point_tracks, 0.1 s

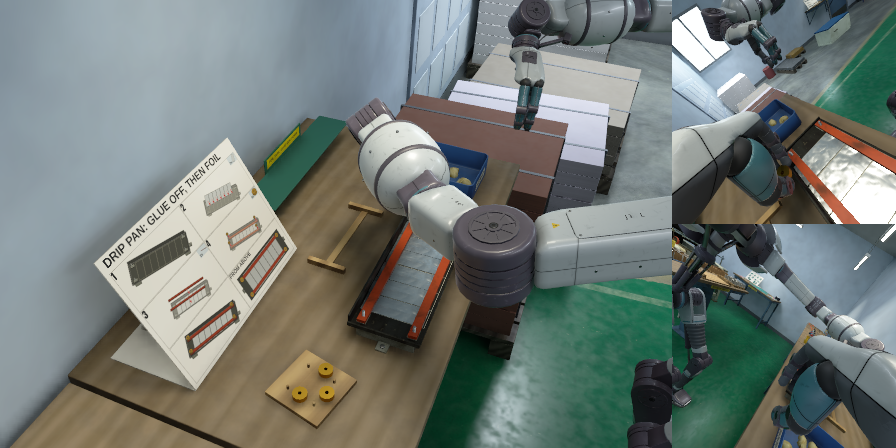R 456 -253 1519, -5 91 40, -23 38 -90, 35, tips 21 31 153, 29 85 155, 6 86 155. L 165 -73 1440, 1 77 63, -65 49 -59, 17, tips 21 -39 153, 30 -75 155, 5 -76 154. Base. Camera 962, 0 -77 -64
0: (532.2, 68.4, 1.471)
1: (522.8, 116.1, 1.543)
2: (523.8, 121.3, 1.494)
3: (0.021, 0.031, 0.153)
4: (0.029, 0.085, 0.155)
5: (0.006, 0.086, 0.155)
10: (410.7, 146.9, 1.364)
11: (402.4, 195.0, 1.429)
12: (411.6, 187.7, 1.451)
13: (0.021, -0.039, 0.153)
14: (0.030, -0.075, 0.155)
15: (0.005, -0.076, 0.154)
base: (0.000, 0.000, 0.000)

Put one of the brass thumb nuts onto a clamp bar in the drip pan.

0: (532.3, 68.4, 1.471)
1: (522.9, 116.1, 1.543)
2: (523.9, 121.2, 1.494)
5: (0.006, 0.085, 0.155)
10: (417.7, 139.7, 1.396)
11: (410.5, 185.4, 1.467)
12: (416.6, 181.5, 1.479)
13: (0.023, -0.055, 0.148)
14: (0.029, -0.064, 0.151)
15: (0.006, -0.071, 0.152)
